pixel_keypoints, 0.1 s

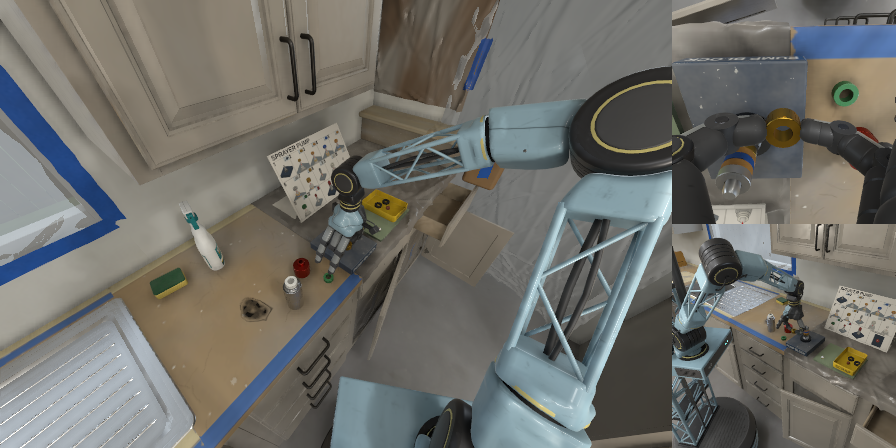R 38 74 819, -1 72 70, -69 50 -52, 26, tips 0 -26 157, 30 107 170, 0 23 160, -30 106 171. Base. Head 10 44. Camera 1641, 0 -72 -70

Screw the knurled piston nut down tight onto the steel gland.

R512471480512508480508518484t500508497i500494503m500488494r500492505 B500500500
